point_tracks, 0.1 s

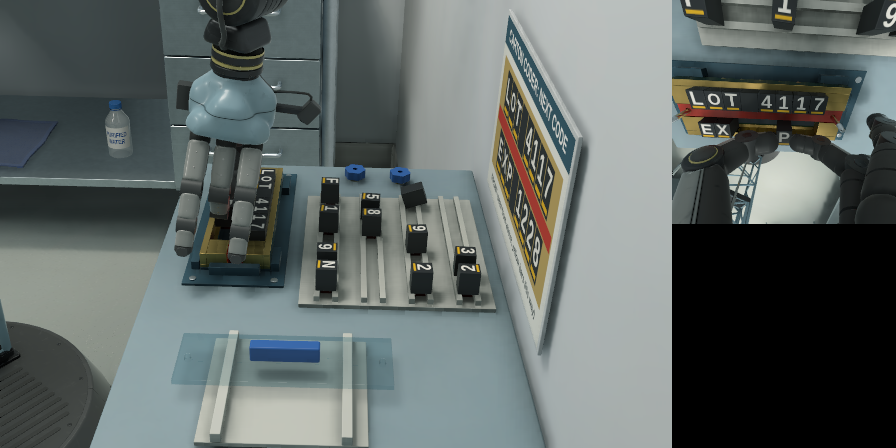R -141 -27 1042, -15 85 51, -1 51 -86, 12, tips 0 -19 158, 30 111 167, 0 17 160, -30 112 167. Base. Camera 572, 2 -85 -52
0: (230.8, 114.0, 0.981)
1: (223.9, 195.4, 1.056)
2: (220.5, 208.2, 1.028)
3: (0.000, -0.019, 0.158)
4: (0.030, 0.111, 0.167)
5: (0.000, 0.017, 0.160)
6: (-0.030, 0.112, 0.167)
base: (0.000, 0.000, 0.000)

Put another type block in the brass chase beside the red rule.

0: (235.9, 118.5, 0.984)
1: (224.4, 201.4, 1.053)
2: (222.3, 209.2, 1.036)
3: (0.000, -0.017, 0.157)
4: (0.030, 0.112, 0.167)
5: (0.000, 0.014, 0.158)
